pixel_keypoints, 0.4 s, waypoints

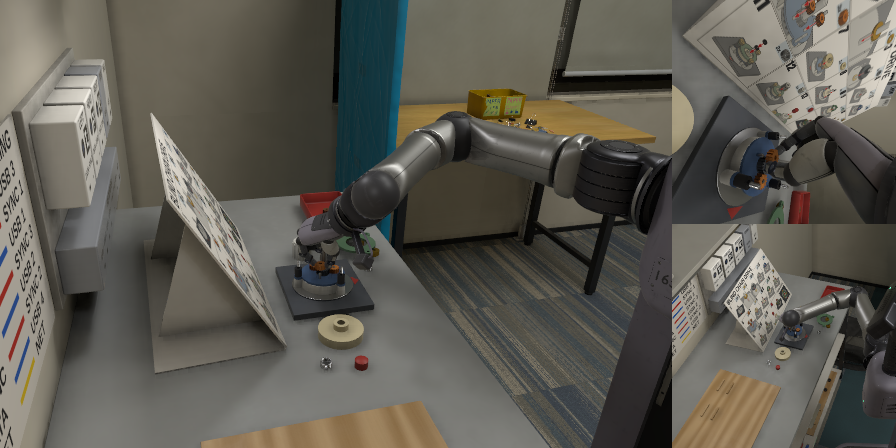R -28 64 957, 7 62 78, -97 -14 20, 6, tips 13 25 105, 13 51 105, 6 37 56, -8 35 50. Base. Camera 546, 4 -90 -43

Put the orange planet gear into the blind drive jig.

R476493503488560504476557503t500505499i500495499m500500500r500500500 B500500500
